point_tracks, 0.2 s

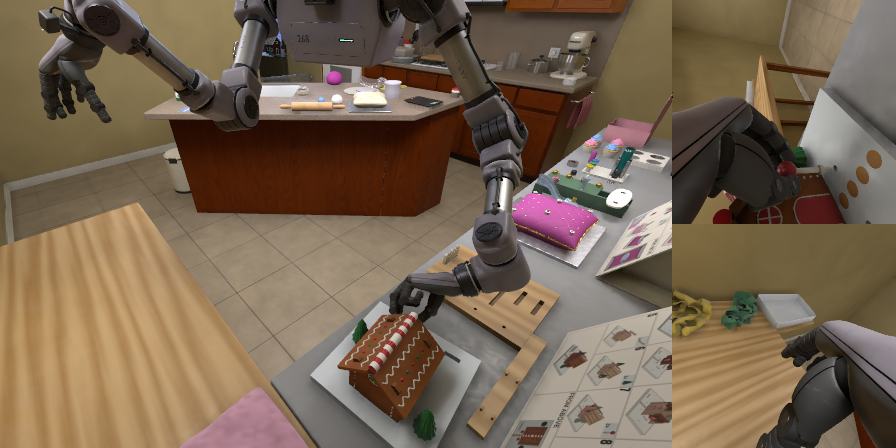R -490 -210 610, -1 87 50, -96 -14 22, 96, tips 15 -12 123, 26 105 124, 5 106 125, -16 106 122, -40 102 103. L 144 201 667, -51 86 6, 72 46 -52, 13, tips 15 -33 124, 22 -61 125, 5 -61 125, -12 -43 56, -28 -40 51. Base. Camera 630, -1 -82 -57
0: (51.8, 41.1, 0.550)
1: (103.2, 115.4, 0.597)
2: (55.5, 111.4, 0.623)
3: (0.015, -0.012, 0.123)
4: (0.026, 0.105, 0.124)
5: (0.005, 0.106, 0.125)
6: (-0.016, 0.106, 0.122)
7: (-0.040, 0.102, 0.103)
10: (434.3, 270.3, 0.660)
11: (410.6, 324.0, 0.659)
12: (397.5, 314.3, 0.676)
13: (0.015, -0.033, 0.124)
14: (0.022, -0.061, 0.125)
15: (0.005, -0.061, 0.125)
16: (-0.012, -0.043, 0.056)
17: (-0.028, -0.040, 0.051)
base: (0.000, 0.000, 0.000)

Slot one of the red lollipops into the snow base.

0: (51.6, 41.0, 0.550)
1: (103.0, 115.4, 0.597)
2: (55.3, 111.3, 0.623)
10: (434.5, 272.1, 0.662)
11: (407.7, 323.3, 0.665)
12: (399.8, 317.3, 0.675)
13: (0.017, -0.051, 0.118)
14: (0.021, -0.053, 0.122)
15: (0.005, -0.049, 0.119)
16: (-0.012, -0.042, 0.056)
17: (-0.027, -0.040, 0.051)
